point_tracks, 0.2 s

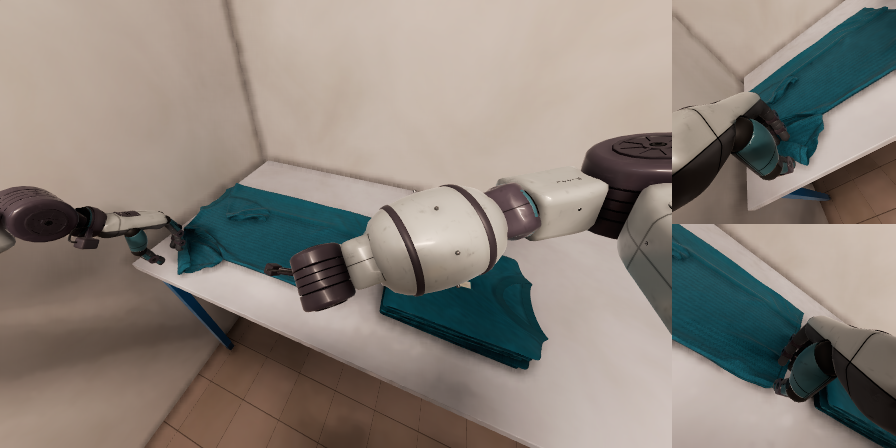R 9 153 571, 2 71 71, 38 -66 65, 26, tips 21 35 153, 30 81 154, 6 81 154. L -466 76 620, 1 73 68, -39 63 -67, 32, tips 22 -31 153, 30 -84 155, 6 -85 154. Base. Head 9 43. Camera 562, 0 -73 -68
0: (337.9, 254.4, 0.486)
1: (335.0, 290.9, 0.556)
2: (341.7, 275.8, 0.586)
3: (0.021, 0.035, 0.153)
4: (0.030, 0.081, 0.154)
5: (0.006, 0.081, 0.154)
10: (140.8, 218.1, 0.538)
11: (158.1, 257.3, 0.603)
12: (175.0, 243.8, 0.638)
13: (0.022, -0.031, 0.153)
14: (0.030, -0.084, 0.155)
15: (0.006, -0.085, 0.154)
base: (0.000, 0.000, 0.000)
head: (0.149, 0.751)

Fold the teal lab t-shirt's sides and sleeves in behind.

0: (337.5, 255.5, 0.490)
1: (334.9, 291.2, 0.561)
2: (341.6, 276.2, 0.590)
10: (142.0, 219.7, 0.541)
11: (158.4, 258.1, 0.607)
12: (176.6, 245.3, 0.640)
13: (0.021, -0.032, 0.153)
head: (0.148, 0.751)
